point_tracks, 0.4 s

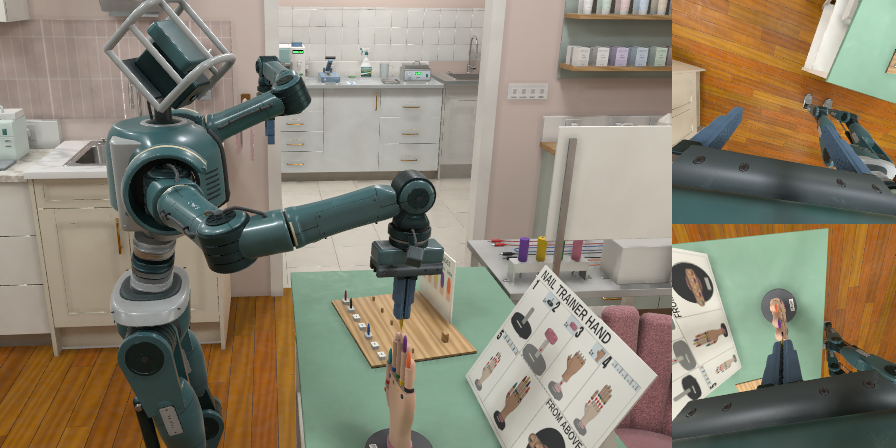R 111 146 1113, -5 94 33, -97 3 -24, 2. L -202 -269 2021, -1 94 34, 16 33 -93, 110. Base. Camera 801, 1 -94 -33
0: (407.1, 243.2, 1.073)
1: (407.2, 309.2, 1.116)
2: (394.7, 310.0, 1.111)
10: (268.0, 95.6, 1.980)
11: (270.3, 139.7, 1.960)
12: (267.6, 130.8, 2.081)
base: (0.000, 0.000, 0.000)

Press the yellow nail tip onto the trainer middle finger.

0: (407.1, 245.2, 1.076)
1: (406.6, 311.0, 1.118)
2: (395.3, 311.8, 1.113)
base: (0.000, 0.000, 0.001)
